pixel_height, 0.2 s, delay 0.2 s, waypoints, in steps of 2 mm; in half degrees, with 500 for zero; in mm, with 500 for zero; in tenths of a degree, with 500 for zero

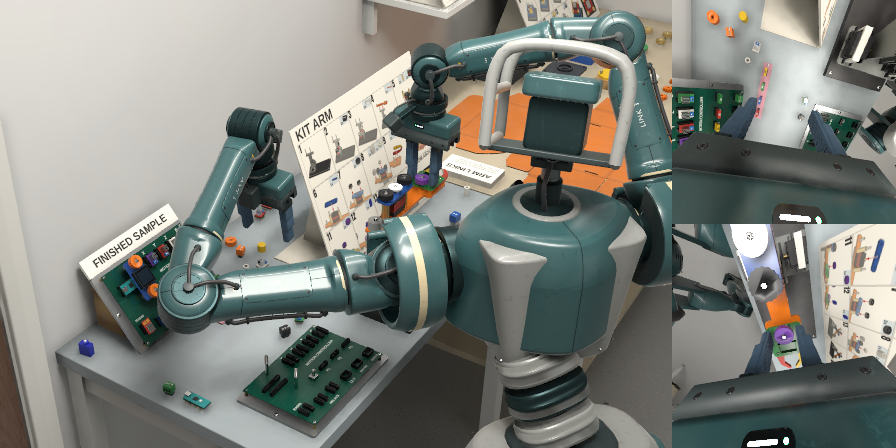R 156 920 1578, 0 100 -1, -83 0 55, 32. L -114 964 1477, 9 98 16, 86 1 -51, 72. Base. Camera 1935, 0 54 84, 100 0 0

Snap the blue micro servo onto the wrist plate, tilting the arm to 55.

R439159516500500500500 L266226486500501500500 B500500500
